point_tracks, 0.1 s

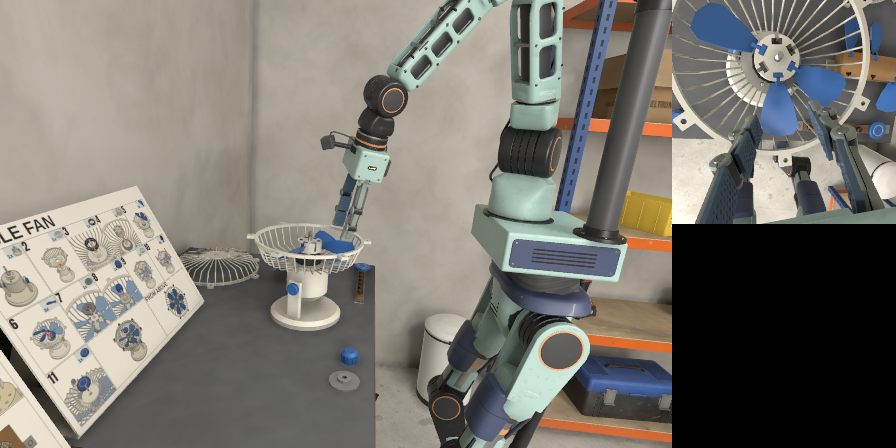R 17 1 889, -27 86 43, -24 -49 84, 56. Base. Camera 449, 7 -96 -26
0: (359.2, 172.9, 0.837)
1: (347.5, 232.4, 0.857)
2: (338.6, 215.1, 0.921)
base: (0.000, 0.000, 0.000)

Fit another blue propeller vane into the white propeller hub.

0: (353.1, 162.8, 0.855)
1: (343.6, 222.1, 0.870)
2: (334.7, 206.1, 0.938)
